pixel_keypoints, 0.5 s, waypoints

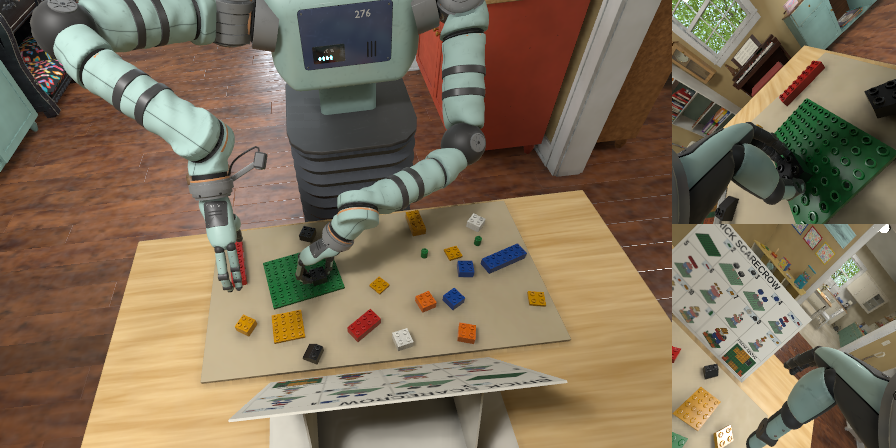R -163 60 717, 8 66 75, 9 74 -66, 81, tips 13 -10 103, 18 89 104, 3 90 105. L -41 108 943, 8 66 75, 95 -27 14, 26, tips 13 -19 104, 18 -57 105, 4 -57 105. Base. Camera 1594, -8 -66 -75

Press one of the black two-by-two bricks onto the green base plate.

R381478500403518500400590500t500500500 L475521500488570499474576501t502476492i499516495m500508497 B501500500
